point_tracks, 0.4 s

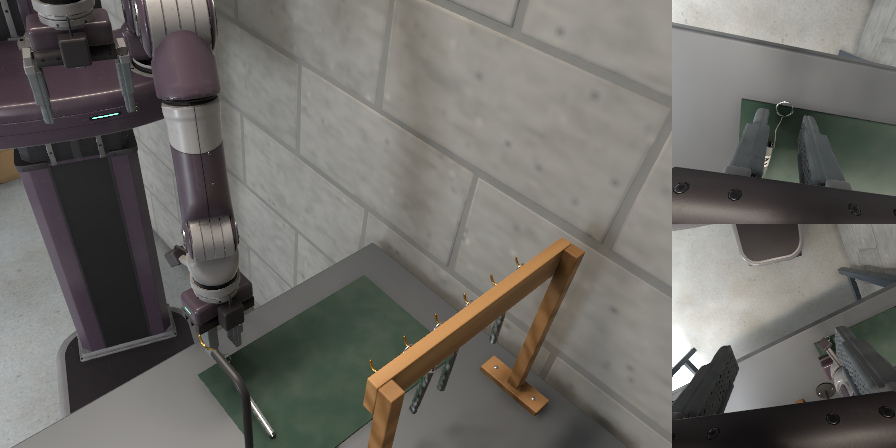R -337 -162 809, -6 75 66, 92 -21 33, 94. L -178 186 932, -5 77 64, 76 -39 52, 30. Base. Camera 810, 6 -75 -66
0: (67.2, 18.6, 0.729)
1: (42.8, 110.7, 0.790)
2: (131.1, 98.5, 0.827)
10: (215.7, 288.0, 0.856)
11: (235.4, 333.6, 0.945)
12: (207.9, 349.3, 0.919)
base: (0.000, 0.000, 0.000)

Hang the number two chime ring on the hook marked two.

0: (67.0, 18.0, 0.730)
1: (42.5, 110.1, 0.791)
2: (130.9, 97.9, 0.828)
10: (216.4, 291.6, 0.857)
11: (235.5, 335.0, 0.948)
12: (208.1, 350.9, 0.922)
